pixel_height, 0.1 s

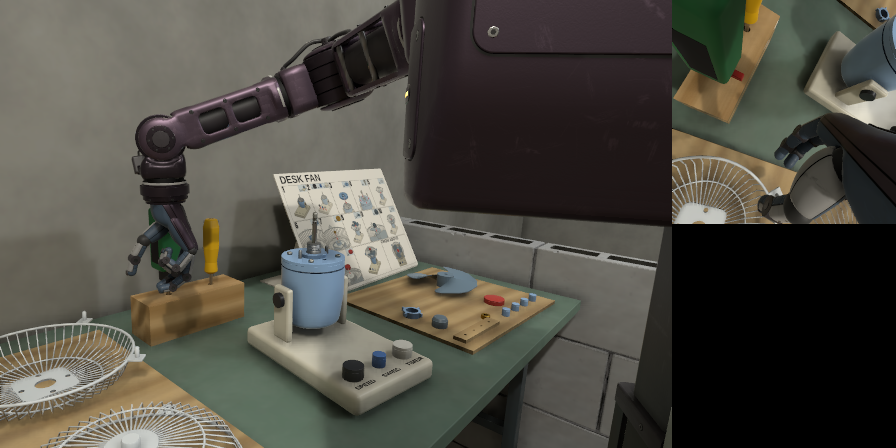R -264 217 639, -50 82 -29, 71 58 41, 36, tips 13 15 104, 20 64 105, 5 64 105, -8 34 55, -18 33 50. Base. Camera 363, 1 20 98, 100 -4 0

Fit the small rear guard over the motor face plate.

R148289125500500500501t500500500i500501500m500500500r500500499l500500500 B500500500
